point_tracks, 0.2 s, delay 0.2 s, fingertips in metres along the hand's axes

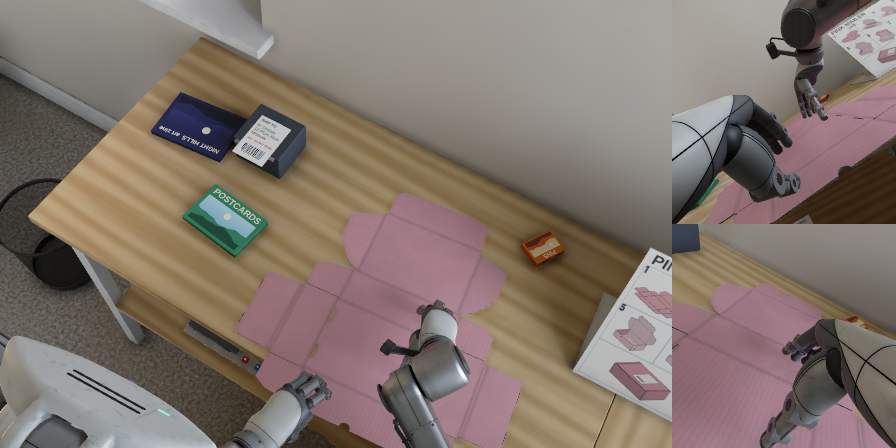R 147 217 1353, -25 39 89, 43 -78 46, 102, tips 9 -8 134, 25 111 135, 7 110 136, -11 112 131. L -37 322 1266, 40 5 92, -49 86 17, 36, tips 14 -25 134, 25 -77 135, 7 -76 135, -11 -77 132. Base. Camera 1323, 3 -50 -87
0: (436.5, 320.4, 1.247)
1: (400.3, 365.5, 1.325)
2: (424.6, 310.4, 1.381)
3 thumb: (0.009, -0.008, 0.134)
4 index: (0.025, 0.111, 0.135)
5 middle: (0.007, 0.110, 0.136)
6 ring: (-0.011, 0.112, 0.131)
10: (282.5, 418.6, 1.156)
11: (306.4, 417.4, 1.270)
12: (321.6, 391.9, 1.261)
13 thumb: (0.014, -0.025, 0.134)
14 index: (0.025, -0.077, 0.135)
15 middle: (0.007, -0.076, 0.135)
16 ring: (-0.011, -0.077, 0.132)
base: (0.000, 0.000, 0.000)

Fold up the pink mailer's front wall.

0: (429.8, 319.1, 1.261)
1: (394.3, 363.8, 1.339)
2: (418.6, 309.4, 1.396)
3 thumb: (0.009, -0.009, 0.133)
6 ring: (-0.011, 0.111, 0.131)
10: (283.8, 432.7, 1.166)
11: (310.3, 426.5, 1.281)
12: (324.9, 401.8, 1.267)
14 index: (0.025, -0.076, 0.135)
16 ring: (-0.011, -0.077, 0.131)
